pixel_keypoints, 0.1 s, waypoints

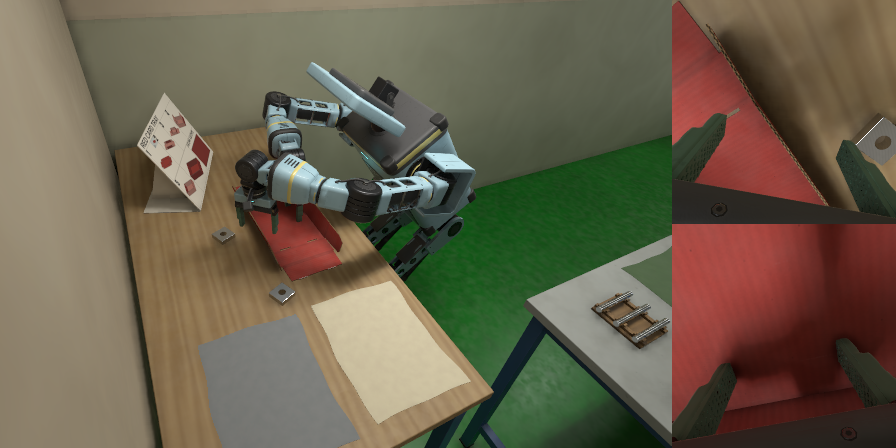R -153 -48 1426, -6 77 63, -48 -58 66, 89. L -236 5 1211, -4 78 62, -96 -21 20, 97. Base. Camera 1688, 6 -77 -63

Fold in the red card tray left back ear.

R455442506463497503450469508 L422464475408503486442525467 B500499500
